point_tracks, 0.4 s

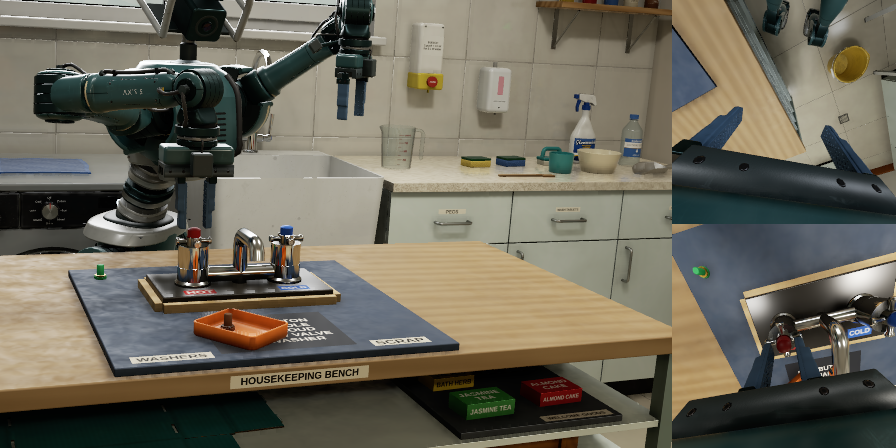R -225 -6 1545, -6 98 21, 93 -2 37, 30. L 32 -236 2048, -6 98 20, 31 -17 94, 110. Base. Camera 458, 6 -98 -20
0: (195.9, 144.6, 1.520)
1: (178.0, 219.7, 1.535)
2: (208.9, 219.0, 1.554)
10: (353.5, 53.6, 2.024)
11: (358.7, 109.2, 2.109)
12: (340.6, 113.2, 1.988)
base: (0.000, 0.000, 0.000)

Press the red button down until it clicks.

0: (195.5, 152.1, 1.522)
1: (177.7, 227.0, 1.537)
2: (208.5, 226.3, 1.556)
10: (353.4, 53.8, 2.024)
11: (358.6, 109.4, 2.109)
12: (340.5, 113.4, 1.987)
